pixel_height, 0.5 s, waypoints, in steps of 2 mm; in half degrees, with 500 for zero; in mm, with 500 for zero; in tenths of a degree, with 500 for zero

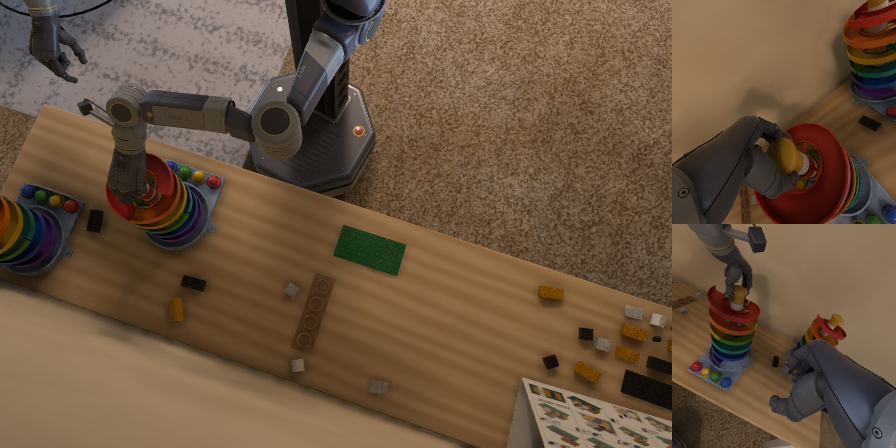R -611 1160 628, 23 96 -15, -28 -8 -96, 23, tips 15 21 124, 15 73 125, 6 44 74, -10 40 66, -22 39 60. L -464 1189 356, 0 100 0, 37 0 93, 33, tips 15 -21 124, 24 -70 125, 6 -69 125, -10 -40 64, -21 -39 58. Base. Camera 2250, 0 98 21, 100 0 0

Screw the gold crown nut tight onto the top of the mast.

R076068545500500500499t500500500i500500500m500500500r500500500l500500500 L134182530501603500484t500488498i499507498m500506498r500500495l500500497 B500500500
